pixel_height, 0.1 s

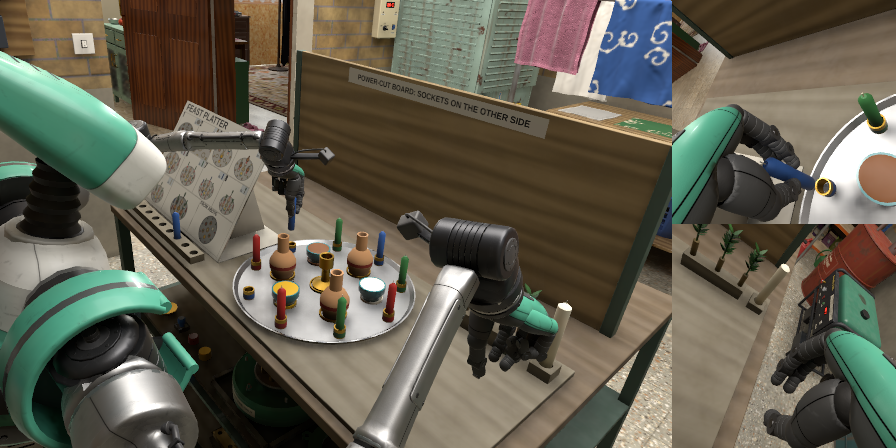R 221 412 473, 0 100 -1, 83 1 56, 23, tips 15 28 124, 24 66 125, 6 66 125, -10 40 66, -22 39 59. L -65 493 1044, 0 100 0, -17 0 -99, 7, tips 15 -35 124, 24 -57 125, 6 -58 125, -10 -42 56, -22 -42 51. Base. Camera 620, 3 45 89, 100 -7 0

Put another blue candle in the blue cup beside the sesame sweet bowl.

R490361207500500500499t500500500i500500500m500500500r500500500l500500500 L291216107503500499493t502484495i498508497m500508497r500500500l500500500 B500500500
